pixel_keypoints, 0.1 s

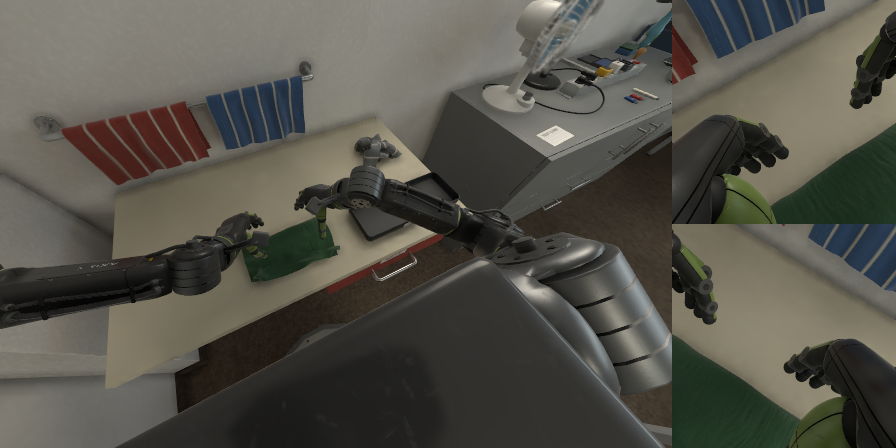R -68 -10 598, -25 65 72, -61 -68 40, 96, tips 15 -11 124, 21 104 124, 4 105 125, -13 105 122, -28 103 103. L -189 38 564, 24 33 91, 31 87 -40, 72, tips 15 -5 124, 21 -92 126, 4 -93 125, -13 -94 122, -28 -95 107. Base. Head -26 57. Camera 1348, 0 -54 -84

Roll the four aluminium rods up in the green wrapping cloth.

R481444494486520487462477495t500500500i500500500m500500500r500500500l500502500 L396509487429545509424507483t500486500i500511500m500512500r500512500l500514502 B500500500
